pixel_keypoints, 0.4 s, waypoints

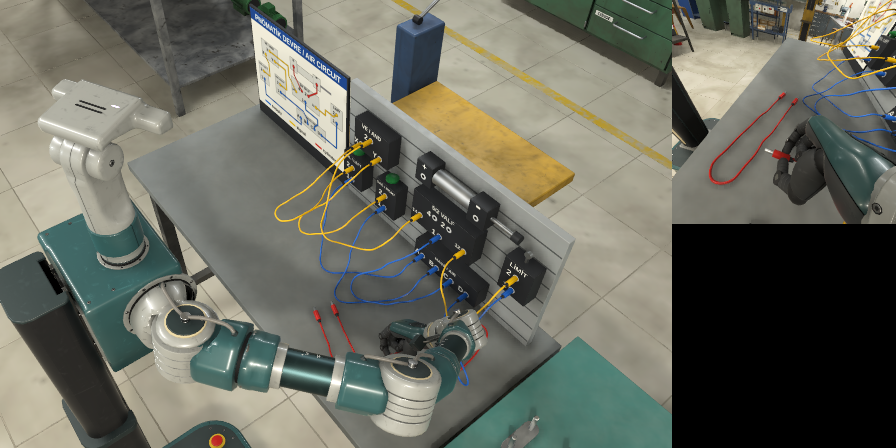R 116 299 1388, -36 78 51, -52 -62 58, 0, tips 18 36 106, 18 57 107, 7 45 63, -10 41 56, -22 41 51. Base. Camera 1277, 0 -67 -74

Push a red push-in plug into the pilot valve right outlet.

R552585462532651464527641464t501510495i503490494m500500499r499502499l500500500 B500500500
